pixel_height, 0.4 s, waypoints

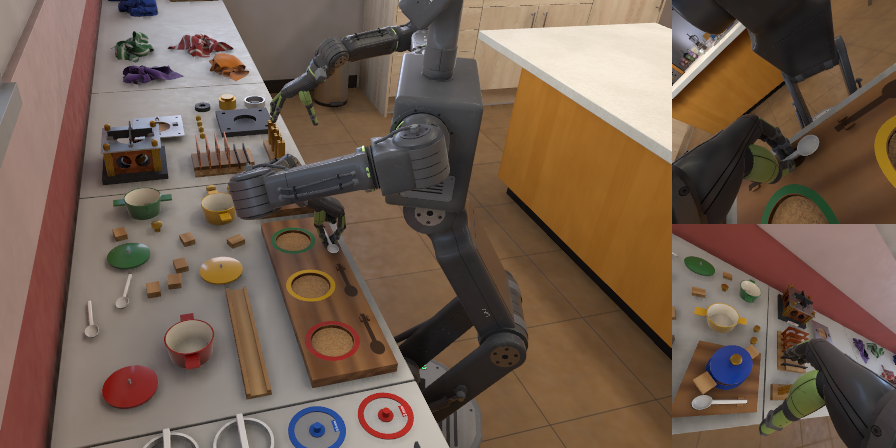R -86 709 1565, 1 100 0, -99 1 14, 96, tips 15 -12 123, 21 106 124, 4 106 125, -13 107 122, -28 104 102. L 20 893 1252, 2 100 -4, -97 1 -23, 5, tips 16 -36 125, 23 -57 125, 7 -56 125, -10 -43 56, -22 -42 51. Base. Camera 936, 2 56 83, 100 -4 0

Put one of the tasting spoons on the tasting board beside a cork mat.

R294119227t500500500 L327235043500500500495t501490497i500503499m499505497r500500500l500500500 B500500500
